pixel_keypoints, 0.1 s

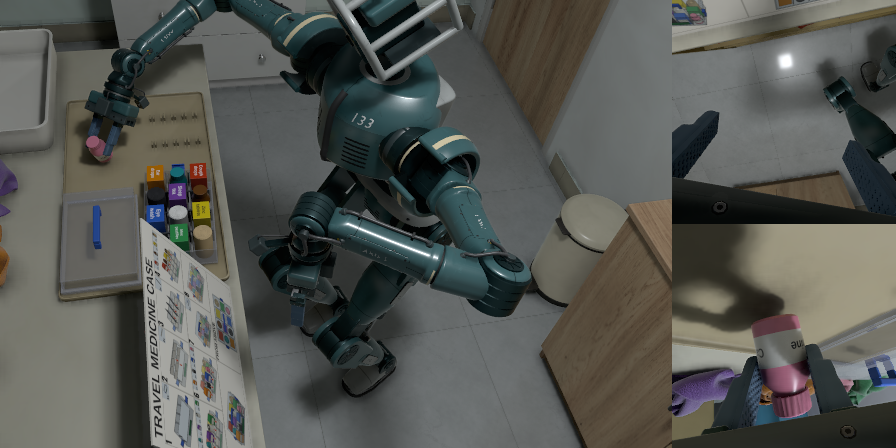R -561 -182 1567, -37 92 12, 90 38 -20, 38. L -54 120 1172, -9 63 77, 20 -75 63, 110. Base. Camera 2008, 9 -63 -77

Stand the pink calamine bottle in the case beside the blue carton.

R285314508257378500274390501 L472539500 B500500500
